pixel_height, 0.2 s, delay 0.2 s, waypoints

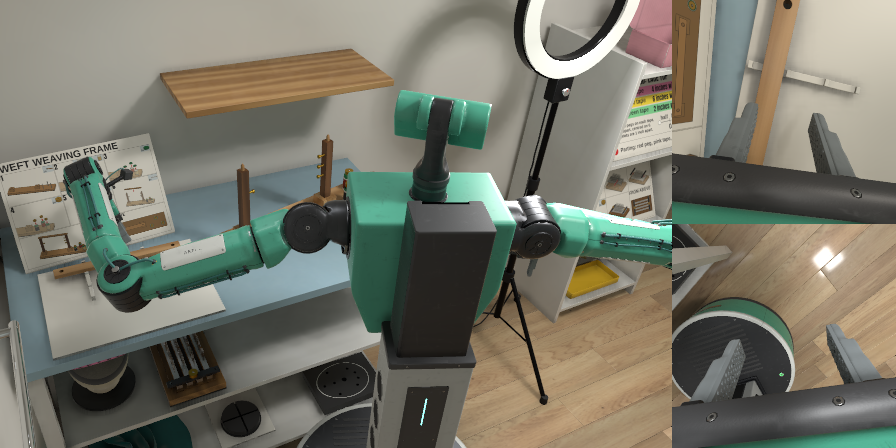R 580 1144 1413, 0 100 0, 100 0 -9, 76. L -518 1030 1362, 29 95 13, 50 -3 -87, 47. Base. Camera 1151, 3 58 81, 100 -5 0

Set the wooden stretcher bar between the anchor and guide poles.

R514269007500501500500 L101242090516506478500 B500499500
